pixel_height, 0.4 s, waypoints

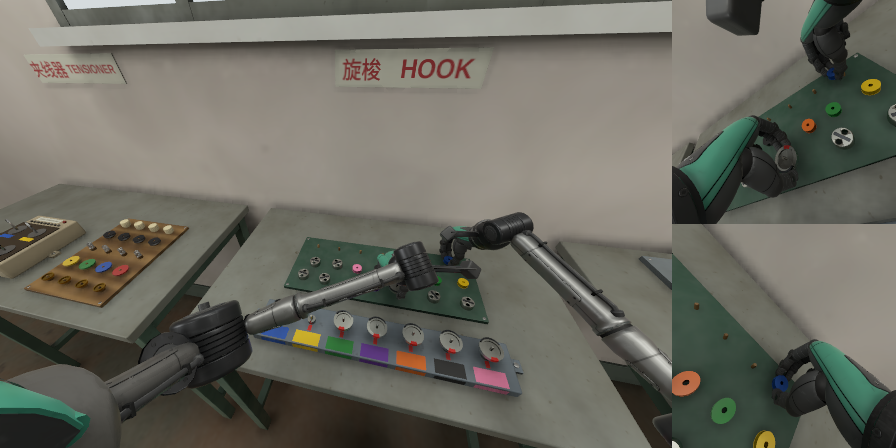R 308 492 453, 0 100 0, -3 0 100, 18, tips 15 30 124, 24 63 125, 6 64 125, -10 40 63, -21 39 57. L 144 483 357, 0 100 1, -7 1 -100, 36, tips 15 -22 124, 24 -73 125, 6 -74 125, -10 -40 63, -21 -40 57. Base. Camera 524, -1 62 78, 100 2 0

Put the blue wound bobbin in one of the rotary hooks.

R435256062500480500485t501511497i499494498m500494498r500500495l500500496 L378277070499522500485t501489498i499507499m500509498r500499495l500500496 B500500500
